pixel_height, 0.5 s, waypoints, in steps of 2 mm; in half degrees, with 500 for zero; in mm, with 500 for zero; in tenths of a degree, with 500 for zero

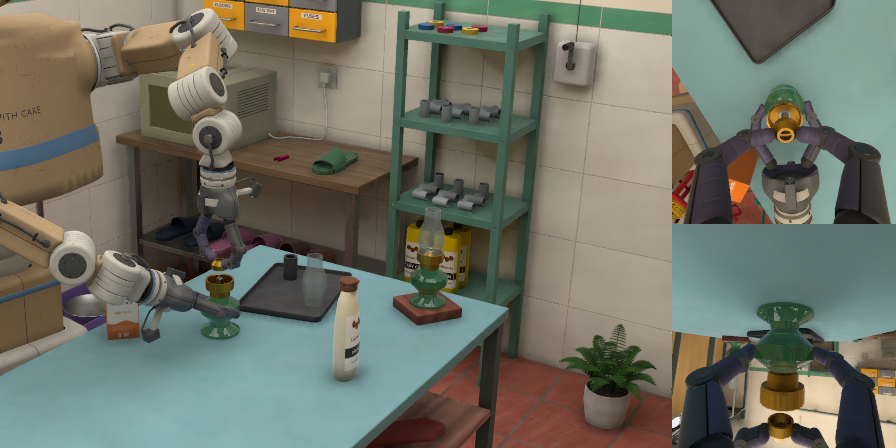R -185 756 1659, 62 47 63, -71 0 70, 61, tips 0 -39 146, 0 38 146. L -182 680 1663, 0 100 0, 67 0 -74, 21, tips 0 21 131, 0 -17 131. Base. Camera 1542, 1 34 94, 100 -3 0

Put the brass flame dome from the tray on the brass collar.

R217305393500500501485t500536489i500451480 L218271425500500500486t500492496i500511495 B500500500
